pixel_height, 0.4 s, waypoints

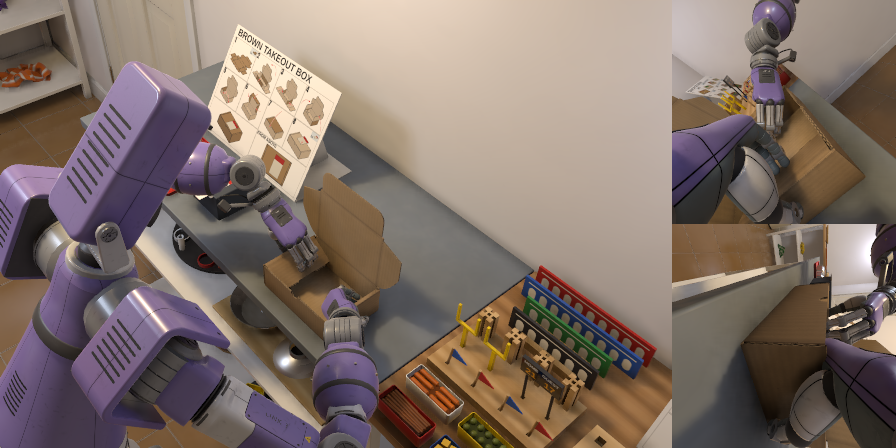R 64 1252 1021, 56 66 51, -66 -1 75, 29, tips 15 25 124, 21 69 126, 4 69 125, -12 69 122. L -75 1218 1146, 22 98 3, -63 12 76, 42, tips 15 -18 124, 20 -76 126, 4 -75 125, -13 -76 122. Base. Camera 1272, 1 69 72, 100 -1 0

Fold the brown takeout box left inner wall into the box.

R357316008500500498502t500500500i502505500m500499500r500500500 L289261033530495488498t501499500i501501499m500500500r500501500 B500500500
